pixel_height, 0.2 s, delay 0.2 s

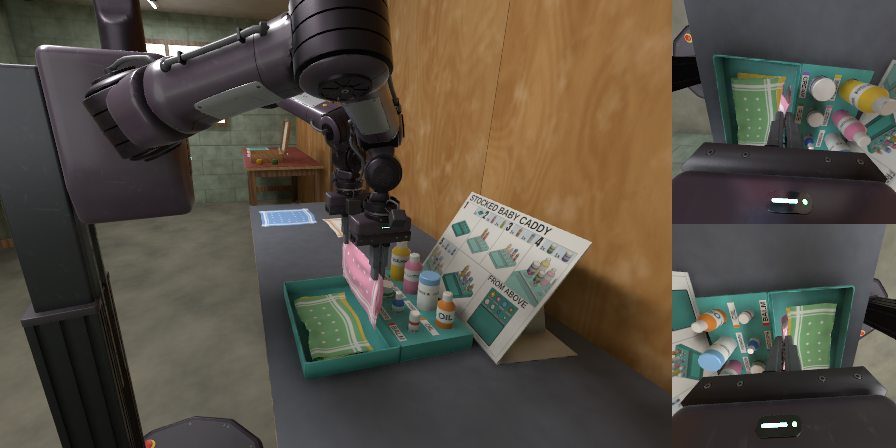R 89 313 621, 0 100 0, -96 0 -28, 2. L 36 311 810, 1 100 0, 96 -1 27, 2. Base. Camera 493, 0 32 95, 100 -1 0

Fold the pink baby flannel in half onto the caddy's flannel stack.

R376287147501500497499 L348250148501499497499 B500500500
